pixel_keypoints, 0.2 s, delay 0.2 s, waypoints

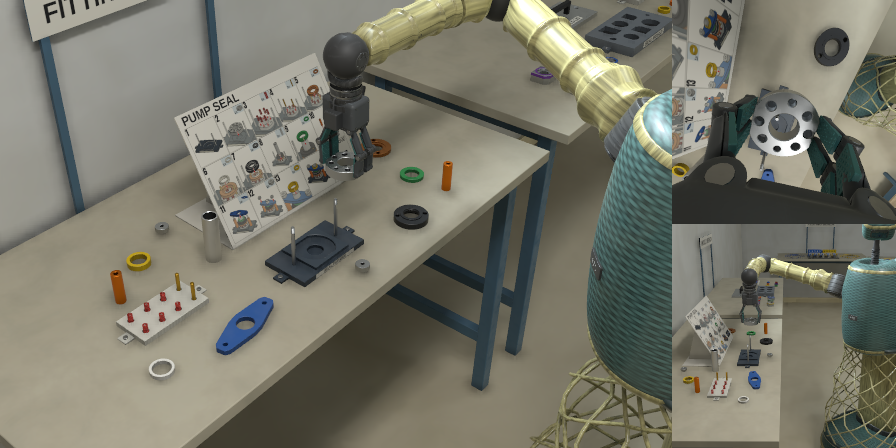R 20 -130 1758, 1 81 58, 77 37 -52, 76. Base. Camera 1112, 0 -81 -58

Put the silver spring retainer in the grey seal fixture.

R482377489466442488499464492 B500500501
